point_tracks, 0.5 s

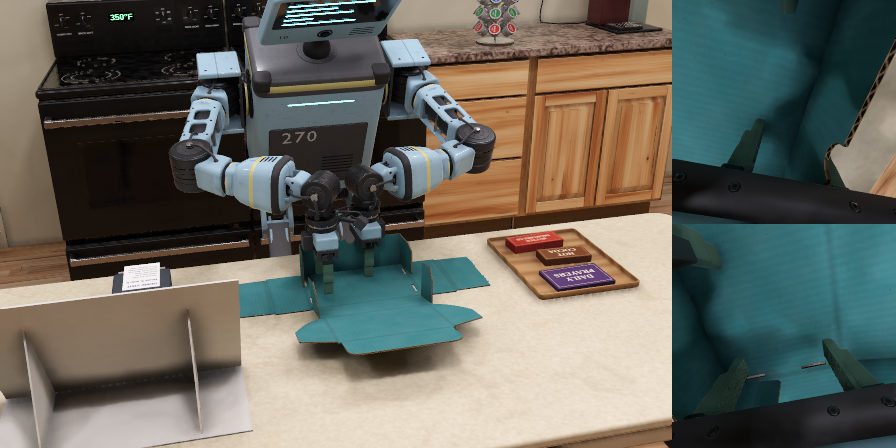R -26 119 1667, 3 91 41, 20 39 -90, 86. L 69 100 1761, 3 92 38, -23 -37 90, 44. Base. Camera 1559, -3 -91 -40
0: (321.3, 227.4, 1.618)
1: (318.8, 266.3, 1.714)
2: (327.9, 288.2, 1.619)
10: (363.7, 218.1, 1.715)
11: (361.0, 260.0, 1.790)
12: (368.3, 271.5, 1.732)
base: (0.000, 0.000, 0.000)

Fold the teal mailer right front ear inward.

0: (320.9, 211.8, 1.524)
1: (318.2, 253.7, 1.620)
2: (327.8, 276.3, 1.525)
10: (364.4, 222.0, 1.717)
11: (361.5, 263.1, 1.793)
12: (368.8, 275.1, 1.736)
